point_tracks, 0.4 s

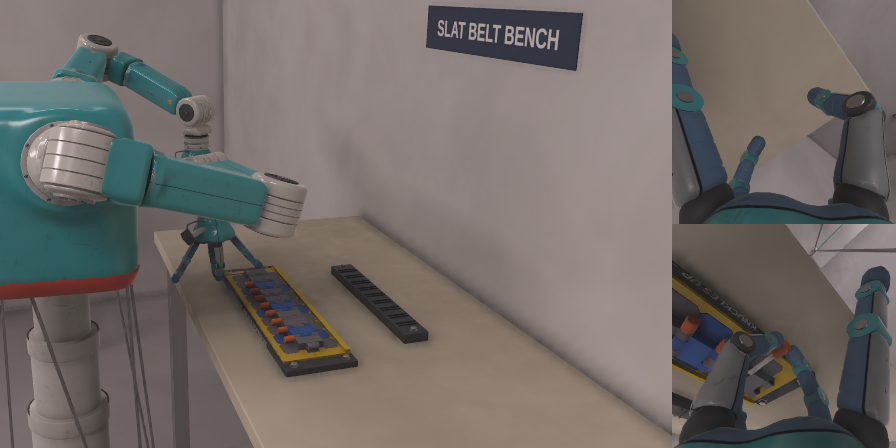R -240 100 1549, 3 95 31, -36 -28 89, 7, tips 0 -10 123, 85 0 118, 0 10 123, -87 0 116. L -330 -58 1837, -2 96 29, -93 8 -35, 62, tips 0 37 123, 97 0 108, 0 -38 123, -96 0 108. Base. Camera 586, 3 -96 -29
0: (211.5, 216.1, 1.511)
1: (217.9, 274.8, 1.537)
2: (215.0, 270.3, 1.561)
3: (0.000, -0.010, 0.123)
4: (0.085, 0.000, 0.118)
5: (0.000, 0.010, 0.123)
6: (-0.087, 0.000, 0.116)
10: (195.9, 149.5, 1.802)
11: (180.3, 200.1, 1.822)
12: (214.3, 197.6, 1.851)
13: (0.000, 0.037, 0.123)
14: (0.097, 0.000, 0.108)
15: (0.000, -0.038, 0.123)
16: (-0.096, 0.000, 0.108)
base: (0.000, 0.000, 0.000)

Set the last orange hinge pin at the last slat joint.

0: (212.3, 220.4, 1.515)
1: (218.0, 278.6, 1.543)
2: (215.9, 275.2, 1.561)
3: (0.000, -0.002, 0.118)
5: (0.000, -0.003, 0.116)
6: (-0.089, 0.000, 0.114)
13: (0.000, 0.038, 0.123)
14: (0.097, 0.000, 0.109)
16: (-0.097, 0.000, 0.108)
